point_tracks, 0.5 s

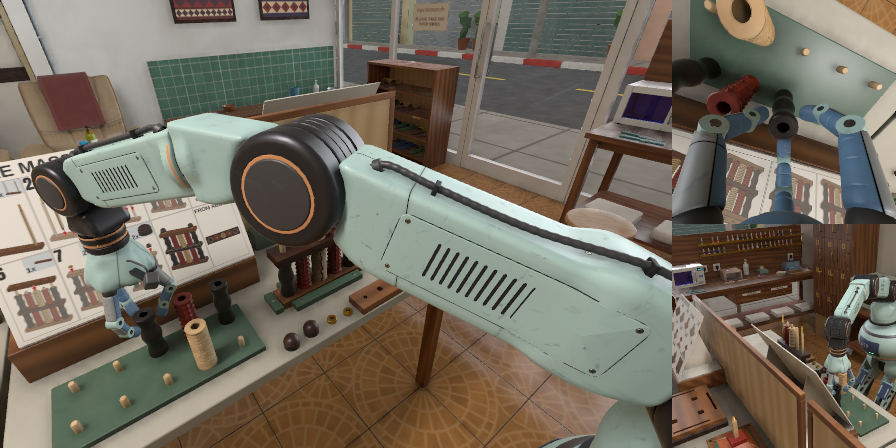R -333 158 589, 5 86 51, -88 28 -38, 41, tips 0 -28 147, 25 14 147, -25 14 146. Base. Camera 1360, -2 -85 -53
0: (115.3, 259.0, 0.528)
1: (160.8, 308.2, 0.601)
2: (122.0, 321.8, 0.578)
3: (0.000, -0.028, 0.147)
4: (0.025, 0.014, 0.147)
5: (-0.025, 0.014, 0.146)
base: (0.000, 0.000, 0.000)

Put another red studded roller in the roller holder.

0: (119.6, 216.9, 0.501)
1: (166.7, 274.0, 0.574)
2: (126.3, 286.3, 0.552)
